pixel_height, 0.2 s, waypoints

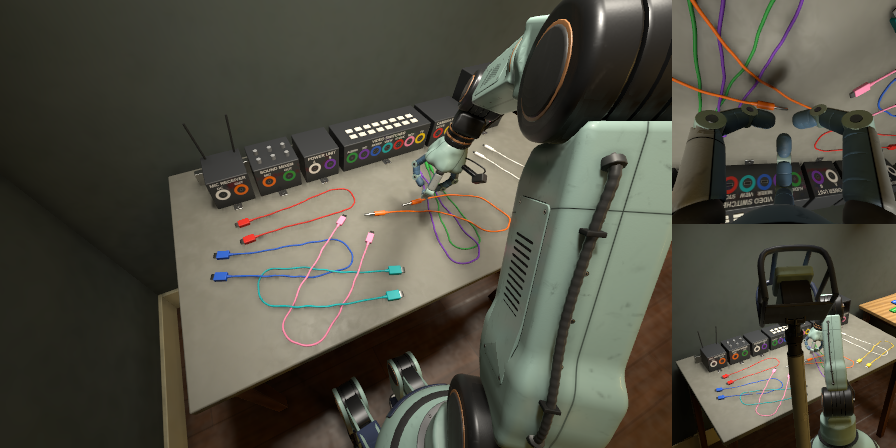R 232 502 498, -20 98 -2, -97 -20 -12, 22, tips 0 -19 133, 17 9 133, -17 10 133. Base. Camera 589, 0 79 61, 100 0 0

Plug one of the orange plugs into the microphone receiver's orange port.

R391194058500499501499t500499500i500500499m499500500 B500500500
